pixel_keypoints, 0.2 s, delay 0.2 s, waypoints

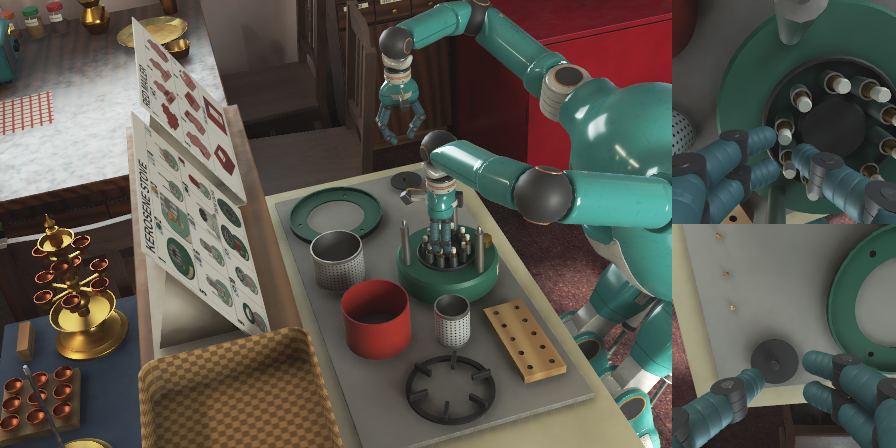R 155 -213 2005, 10 79 60, -98 20 -9, 25, tips 0 -22 146, 12 20 147, -12 20 147. L 225 41 1768, 11 79 60, 25 -60 76, 9, tips 0 14 146, 12 -13 148, -12 -10 146. Base. Camera 1245, -11 -79 -60

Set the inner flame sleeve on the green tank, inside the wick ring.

R561298500574361500554367500t500500500i500500500m500500500 L604453497607516499605531496t500502500i500498500m500496501 B500499500
